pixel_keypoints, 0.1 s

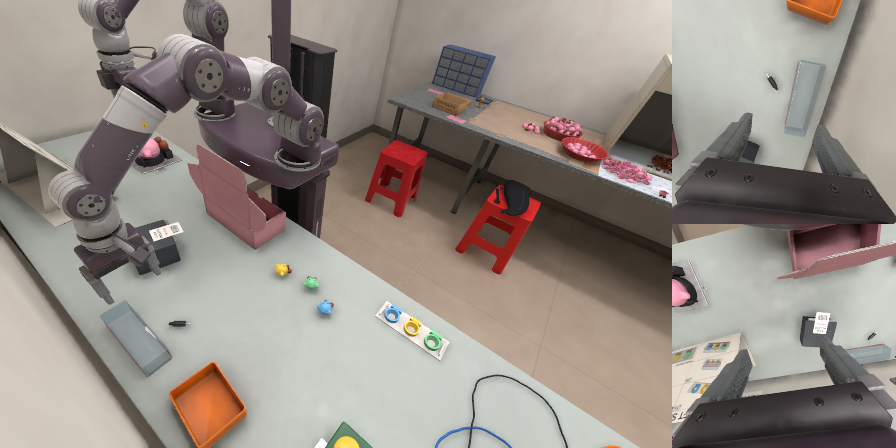R -522 -280 806, -12 74 66, 78 48 -41, 94. L -419 118 637, -9 73 68, -62 49 -61, 85. Base. Camera 739, 12 -75 -66

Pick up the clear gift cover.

R284264500 L266557517262637514314589514 B500500500
